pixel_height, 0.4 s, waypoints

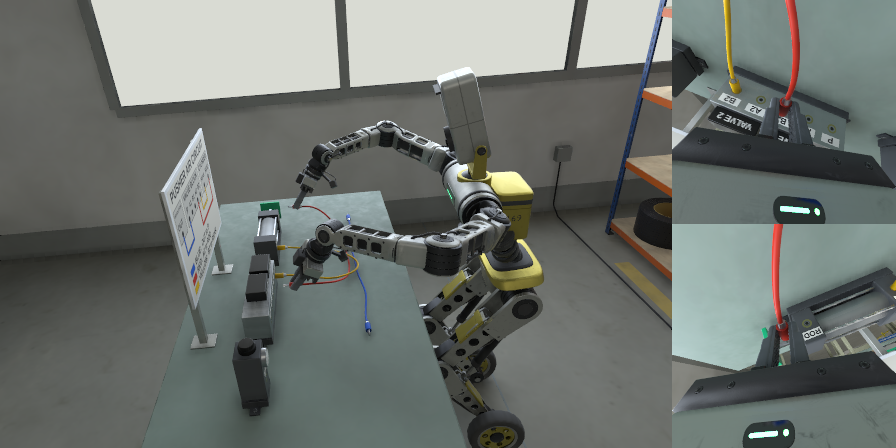R -197 787 1571, -52 83 -20, 6 -21 -98, 14. L -168 789 1088, -54 83 14, 7 21 -98, 14. Base. Camera 881, -3 49 87, 100 7 0

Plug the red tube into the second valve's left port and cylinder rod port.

R294209084500500500486 L292280082500500500486 B500500500
